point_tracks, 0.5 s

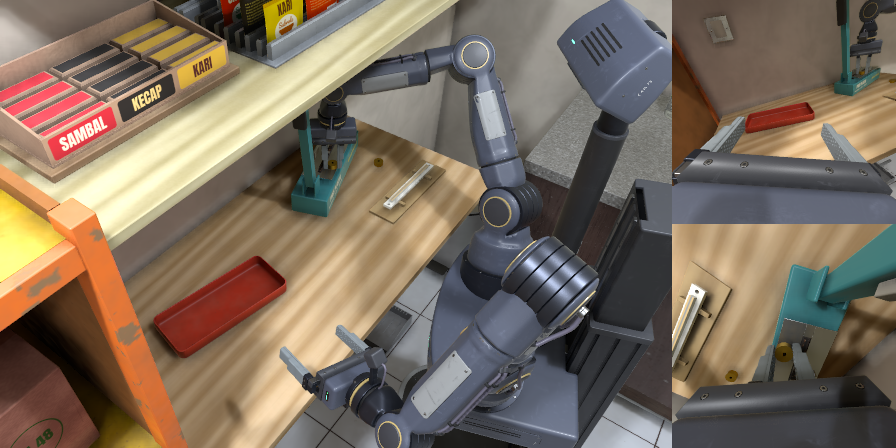R -9 -154 1454, 0 71 70, -100 4 -5, 24. L -36 206 996, -62 -45 65, 77 -20 60, 110. Base. Camera 998, 0 -71 -70
0: (331.5, 121.8, 1.370)
1: (340.3, 161.5, 1.455)
2: (322.8, 162.1, 1.453)
10: (359.0, 387.2, 0.918)
11: (343.0, 331.1, 1.035)
12: (282.8, 355.7, 0.957)
base: (0.000, 0.000, 0.000)

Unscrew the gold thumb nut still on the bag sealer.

0: (331.5, 121.3, 1.370)
1: (339.7, 156.6, 1.468)
2: (323.4, 166.1, 1.440)
10: (359.0, 387.0, 0.919)
11: (343.0, 331.0, 1.035)
12: (282.8, 355.6, 0.957)
